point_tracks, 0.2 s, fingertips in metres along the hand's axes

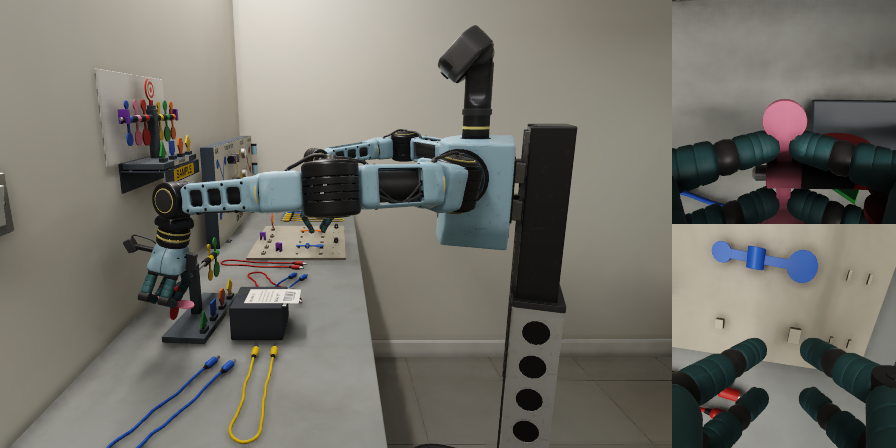R -61 11 1503, 0 97 24, 98 -4 17, 20, tips 19 -18 132, 19 18 131, -19 18 131, -19 -18 132. L -335 163 909, -20 95 25, 8 -24 97, 4, tips 19 10 108, 19 -10 108, -19 -10 108, -19 10 108. Base. Camera 470, 0 -97 -24
0: (315.7, 189.7, 1.474)
1: (310.0, 226.6, 1.499)
2: (322.2, 226.1, 1.506)
3 thumb: (0.019, -0.018, 0.132)
4 index: (0.019, 0.018, 0.131)
5 middle: (-0.019, 0.018, 0.131)
6 ring: (-0.019, -0.018, 0.132)
10: (170.7, 249.2, 0.879)
11: (166.1, 304.0, 0.920)
12: (160.9, 308.9, 0.897)
13 thumb: (0.019, 0.010, 0.108)
14 index: (0.019, -0.010, 0.108)
15 middle: (-0.019, -0.010, 0.108)
16 ring: (-0.019, 0.010, 0.108)
base: (0.000, 0.000, 0.000)

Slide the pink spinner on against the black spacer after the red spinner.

10: (170.5, 249.1, 0.879)
11: (167.1, 302.9, 0.925)
12: (159.6, 309.9, 0.892)
13 thumb: (0.019, 0.020, 0.122)
14 index: (0.019, -0.019, 0.122)
15 middle: (-0.019, -0.018, 0.122)
16 ring: (-0.019, 0.018, 0.121)
